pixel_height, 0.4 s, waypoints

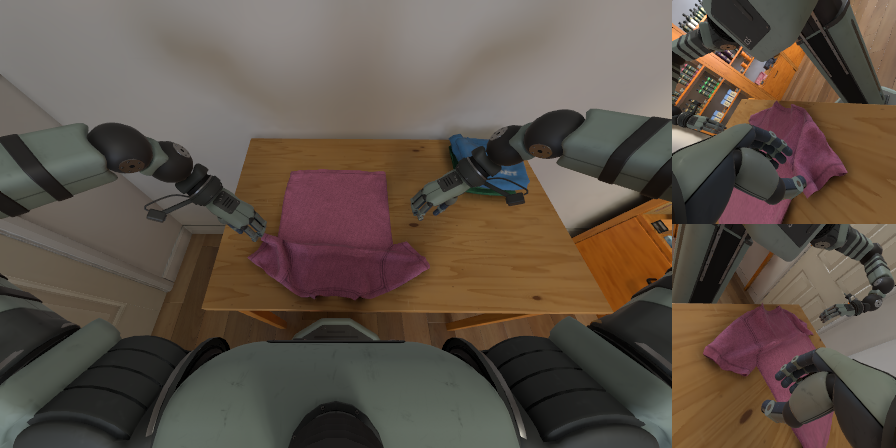R 225 460 292, 0 100 0, -97 0 -23, 28, tips 12 19 104, 18 60 106, 4 60 106, -10 60 102. L -206 462 239, 0 100 -1, -92 1 38, 28, tips 12 -19 104, 18 -60 105, 3 -60 105, -11 -61 102. Base. Head 0 60. Camera 563, 0 87 50, 100 0 0

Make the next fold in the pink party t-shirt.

R417192101500519500501t500500500i500500500m500500500r500500500 L278233100500486500501t500501501i500500500m500500500r500500500 B500500500
